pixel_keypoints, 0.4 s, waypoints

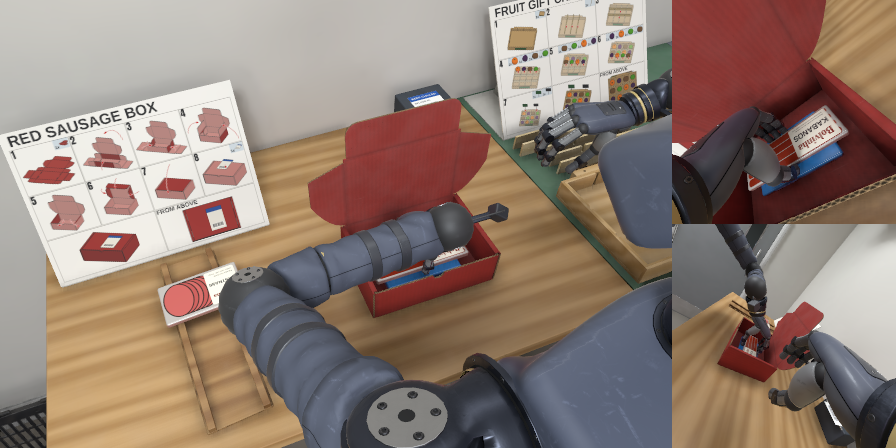R 399 -109 960, -46 66 60, -87 -20 -44, 50, tips 15 14 124, 21 79 125, 4 80 125, -13 80 122, -27 82 109. L 157 59 1022, 4 67 74, 33 69 -65, 52, tips 15 -14 125, 21 -81 125, 4 -81 125, -12 -81 122, -28 -77 109. Base. Camera 832, -4 -67 -74

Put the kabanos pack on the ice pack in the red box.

R771328500t500500500r500500500l500500500 L586480500590570496572522503t500508500i500493500m500493500r500493500l500490500 B500500500
